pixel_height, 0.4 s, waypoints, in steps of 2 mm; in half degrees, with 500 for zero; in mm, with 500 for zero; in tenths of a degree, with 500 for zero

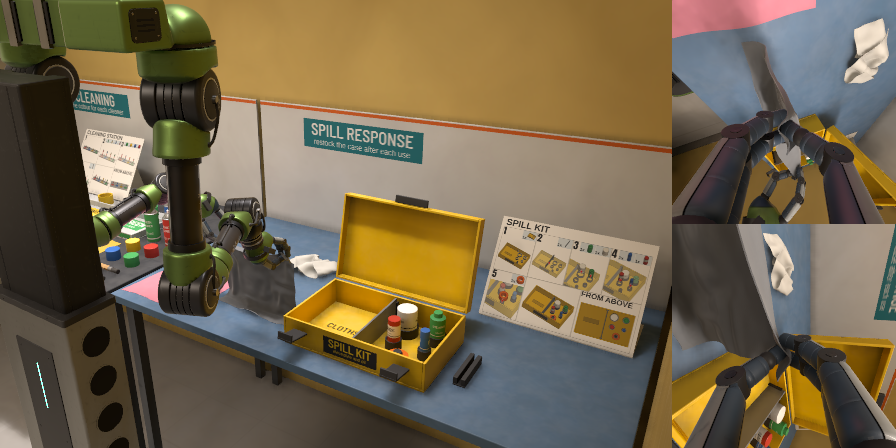R -158 710 1520, 46 54 70, 29 -84 45, 0, tips 0 -4 145, 12 3 148, -12 6 147. L -344 711 1642, 49 87 -9, 69 -33 64, 0, tips 0 4 145, 12 -3 148, -12 -1 147. Base. Camera 1736, 0 38 93, 100 1 0

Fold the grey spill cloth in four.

R294261493491500505500t500523487i500481489m500482491 L236245493503500499500t500481490i500518491m500517491 B500500500
